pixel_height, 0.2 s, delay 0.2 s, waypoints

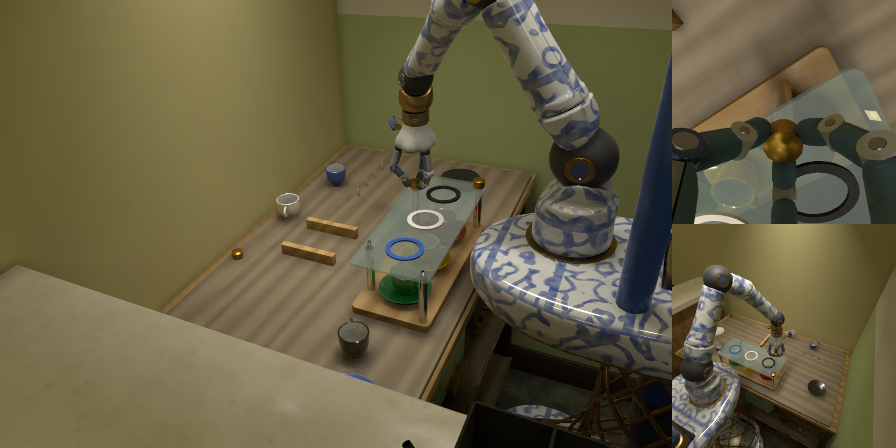R 140 677 1247, 0 100 0, 100 0 -1, 20, tips 0 -18 145, 15 9 145, -16 9 145. Base. Camera 839, -4 53 85, 100 7 0

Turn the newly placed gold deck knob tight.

R415180164500558500504t500497500i501500500m497502500 B500500500
